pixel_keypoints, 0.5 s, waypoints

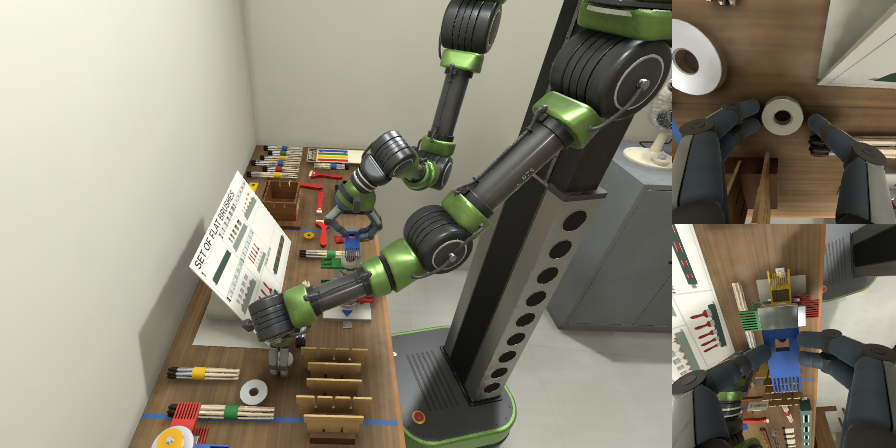R 41 32 931, -4 81 58, 100 4 1, 25, tips 0 -21 129, 12 21 131, -12 21 131. L -124 315 906, -4 81 59, 7 -58 81, 53, tips 0 36 145, 12 -35 146, -12 -34 146. Base. Camera 808, 4 -81 -59

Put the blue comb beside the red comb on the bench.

R521418553511479551523483542t500512494i500490495m500491496 L443627470448658477441701469t500500500i500500500m500500500 B500500500
